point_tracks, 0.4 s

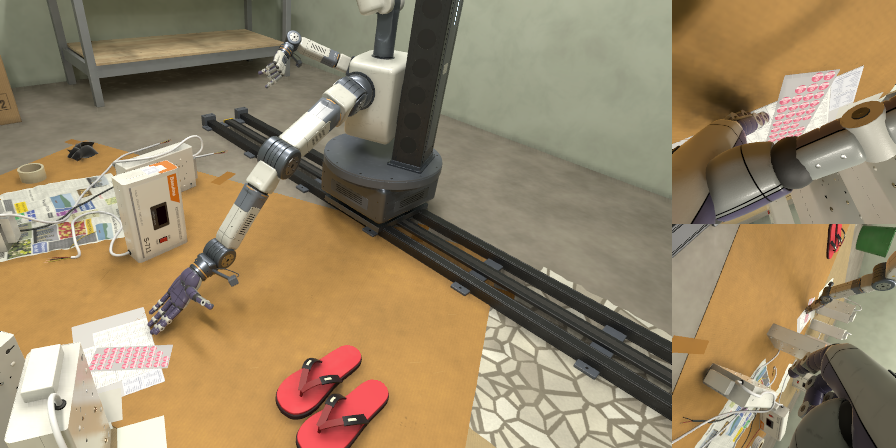R -317 -637 1978, -85 52 10, 36 70 -61, 72, tips 15 -12 123, 15 105 124, 6 44 74, -10 40 66, -22 39 59. L -469 212 1162, -60 16 -79, 32 -86 -41, 96, tips 123 -4 33, 24 -136 105, 4 -154 101, -18 -145 97, -39 -123 85. Base. Camera 962, 7 -83 -55
0: (286.0, 63.4, 1.967)
1: (260.4, 73.2, 2.006)
2: (265.8, 83.7, 1.950)
3: (0.015, -0.012, 0.123)
4: (0.015, 0.105, 0.124)
5: (0.006, 0.044, 0.074)
6: (-0.010, 0.040, 0.066)
7: (-0.022, 0.039, 0.059)
10: (192.9, 291.9, 1.256)
11: (157.1, 287.0, 1.138)
12: (150.4, 322.0, 1.186)
13: (0.123, -0.004, 0.033)
14: (0.024, -0.136, 0.105)
15: (0.004, -0.154, 0.101)
16: (-0.018, -0.145, 0.097)
17: (-0.039, -0.123, 0.085)
base: (0.000, 0.000, 0.000)

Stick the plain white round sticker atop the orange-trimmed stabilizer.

0: (285.9, 63.4, 1.966)
1: (260.4, 73.2, 2.006)
2: (265.8, 83.7, 1.950)
3: (0.015, -0.013, 0.123)
7: (-0.021, 0.039, 0.059)
10: (188.8, 293.7, 1.254)
11: (152.5, 288.9, 1.136)
12: (146.0, 323.9, 1.183)
14: (0.024, -0.137, 0.104)
15: (0.003, -0.156, 0.099)
